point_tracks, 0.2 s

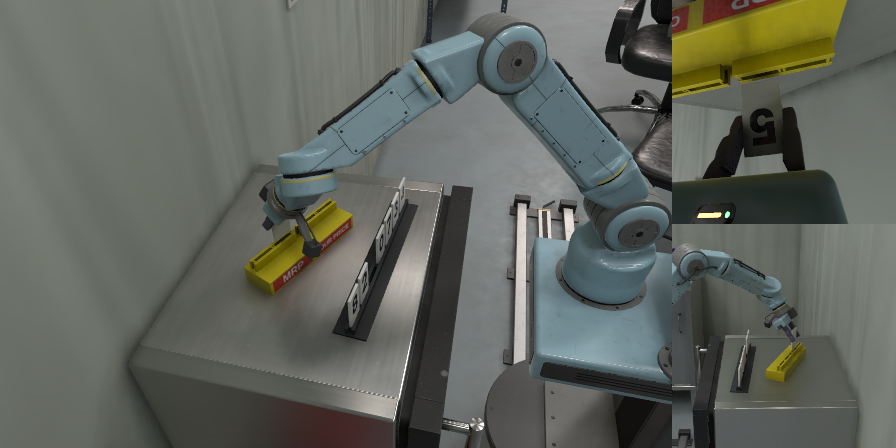R -119 -2 951, -40 39 83, -64 53 -56, 41. Camera 717, -6 -76 -65
0: (291.3, 192.6, 0.851)
1: (281.3, 213.0, 0.967)
2: (257.5, 230.7, 0.934)

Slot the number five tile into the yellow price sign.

0: (290.9, 195.4, 0.854)
1: (279.1, 216.7, 0.968)
2: (259.3, 231.7, 0.940)
